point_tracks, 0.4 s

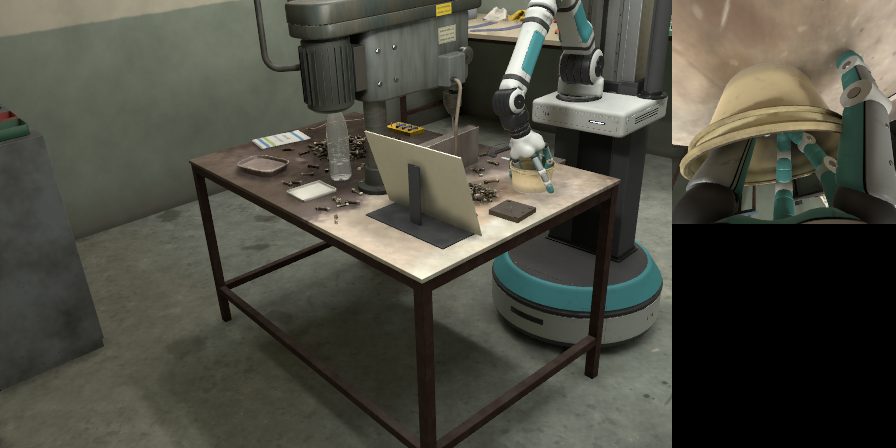R 590 -140 1815, 47 77 43, 82 -56 12, 6, tips 0 -12 146, 90 -29 145, 6 9 146, -6 9 145, -89 -29 145. Base. Camera 728, -9 -90 -42
0: (523.6, 141.0, 1.764)
1: (534.0, 177.6, 1.814)
2: (541.0, 172.7, 1.817)
3: (0.000, -0.012, 0.146)
4: (0.090, -0.029, 0.145)
5: (0.006, 0.009, 0.146)
6: (-0.006, 0.009, 0.145)
7: (-0.089, -0.029, 0.145)
base: (0.000, 0.000, 0.000)

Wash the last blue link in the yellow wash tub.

0: (522.8, 142.2, 1.764)
1: (535.0, 177.3, 1.817)
2: (540.3, 173.3, 1.819)
3: (0.000, -0.001, 0.139)
4: (0.089, -0.029, 0.146)
5: (0.001, 0.000, 0.140)
6: (-0.002, 0.002, 0.141)
